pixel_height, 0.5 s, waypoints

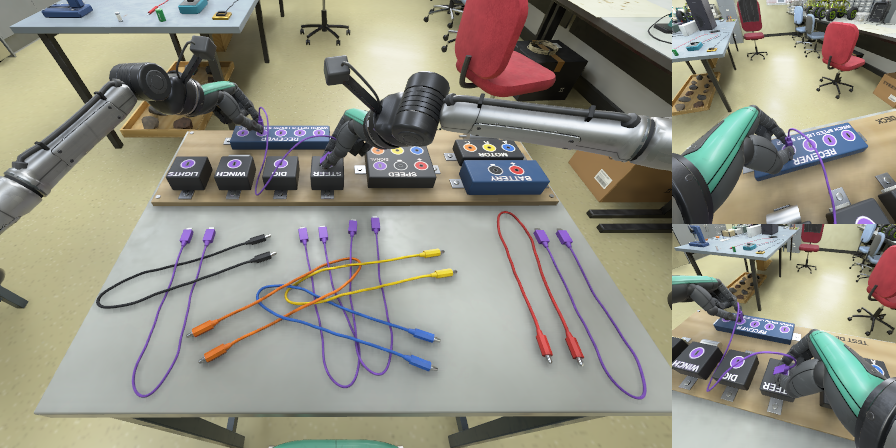R -14 339 433, -55 83 3, 8 1 100, 0, tips 14 36 124, 16 59 127, 7 45 63, -10 43 56, -22 41 51. L -162 347 551, 57 82 7, 6 5 -100, 0, tips 18 -40 122, 15 -62 126, 7 -45 62, -10 -43 56, -22 -41 51. Base. Head 0 40. Camera 399, 0 77 64, 100 0 0

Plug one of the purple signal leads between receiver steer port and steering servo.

R327157061499500498510t500492500i498507498m500498509r500498509l500499505 L257125052497500502503t500503500i500497500m500500500r500500500l500500500 B500500500 E501500
